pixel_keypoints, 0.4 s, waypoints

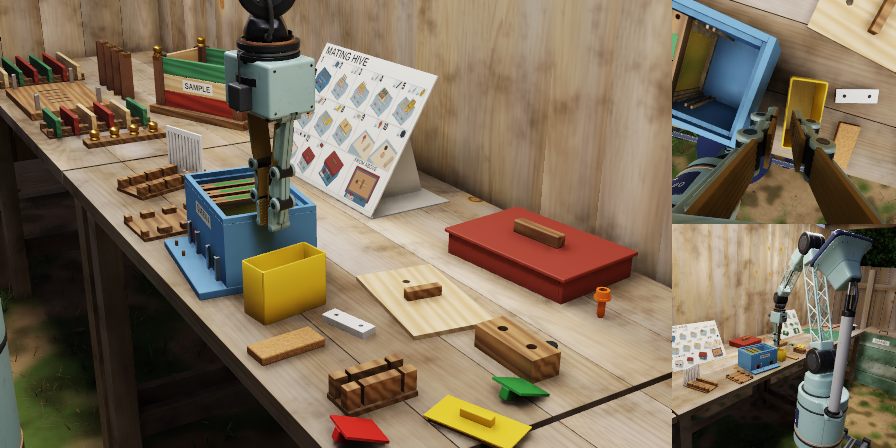R -96 -18 1370, 0 92 39, 62 31 -72, 18. Base. Camera 634, 0 -93 -37

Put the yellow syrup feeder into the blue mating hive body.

R435419514430524511444535511 B500500500
